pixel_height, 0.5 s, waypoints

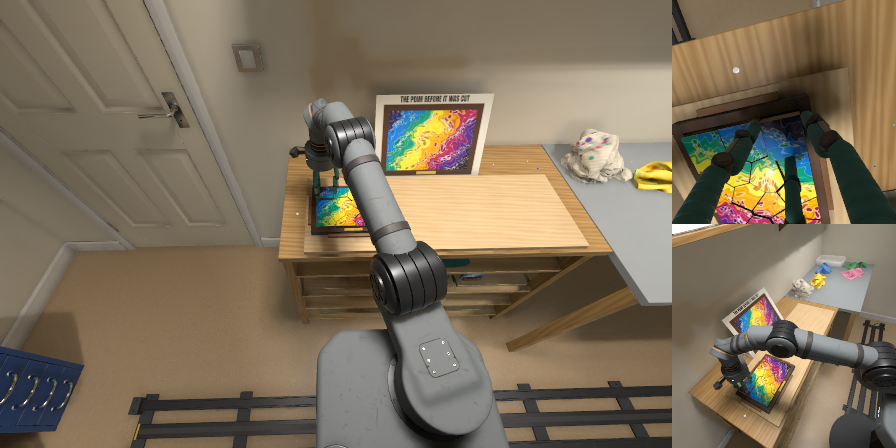R -44 751 676, 1 100 0, -52 1 86, 62. Base. Camera 814, 0 82 58, 100 0 0

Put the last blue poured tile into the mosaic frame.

R323190061500500500494 B500500500
